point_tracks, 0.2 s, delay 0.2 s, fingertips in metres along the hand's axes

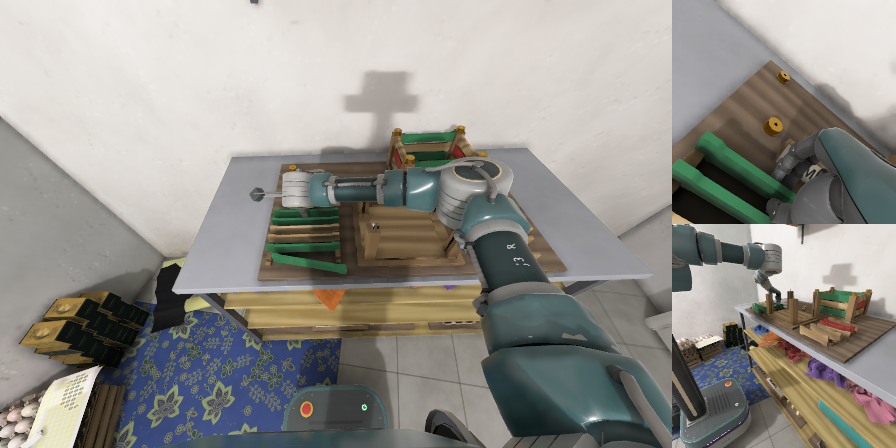R -93 -39 698, 2 59 81, -3 -81 59, 15, tips 15 32 124, 23 62 125, 6 62 126, -10 40 66, -21 39 59. Base. Camera 1358, -2 -63 -78
0: (299.4, 182.0, 0.602)
1: (304.8, 214.8, 0.688)
2: (305.4, 206.2, 0.709)
3 thumb: (0.015, 0.032, 0.124)
4 index: (0.023, 0.062, 0.125)
5 middle: (0.006, 0.062, 0.126)
6 ring: (-0.010, 0.040, 0.066)
7 little: (-0.021, 0.039, 0.059)
base: (0.000, 0.000, 0.000)

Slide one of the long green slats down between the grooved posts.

0: (299.9, 181.7, 0.603)
1: (305.3, 214.6, 0.689)
2: (305.8, 205.9, 0.710)
6 ring: (-0.010, 0.040, 0.065)
7 little: (-0.021, 0.039, 0.058)
